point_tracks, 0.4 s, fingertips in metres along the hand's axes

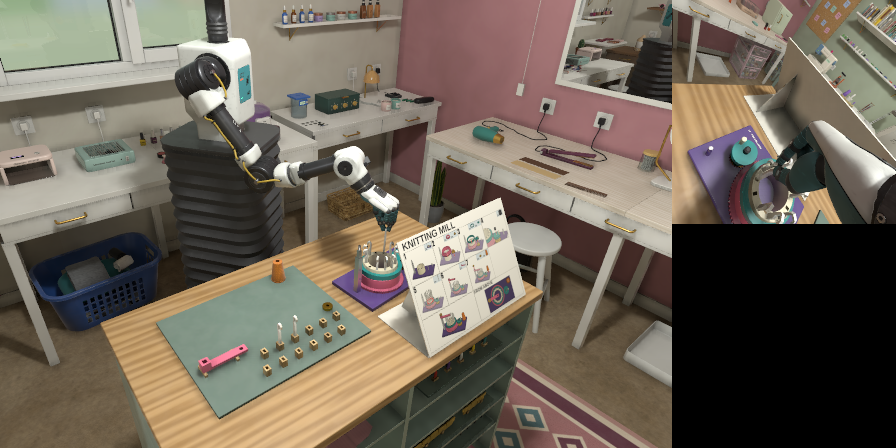R 149 10 1378, 6 88 47, 93 12 -34, 0, tips 16 38 124, 17 54 126, 7 45 62, -10 43 56, -22 42 51. Base. Camera 1672, 2 -86 -51
0: (384.9, 189.4, 1.321)
1: (382.0, 225.9, 1.382)
2: (388.6, 226.8, 1.375)
3 thumb: (0.016, 0.038, 0.124)
4 index: (0.017, 0.054, 0.126)
5 middle: (0.007, 0.045, 0.062)
6 ring: (-0.010, 0.043, 0.056)
7 little: (-0.022, 0.042, 0.051)
base: (0.000, 0.000, 0.000)

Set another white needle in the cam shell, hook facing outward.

0: (384.5, 191.5, 1.325)
1: (381.6, 227.9, 1.385)
2: (388.1, 228.7, 1.379)
3 thumb: (0.018, 0.047, 0.121)
4 index: (0.018, 0.044, 0.123)
6 ring: (-0.011, 0.044, 0.055)
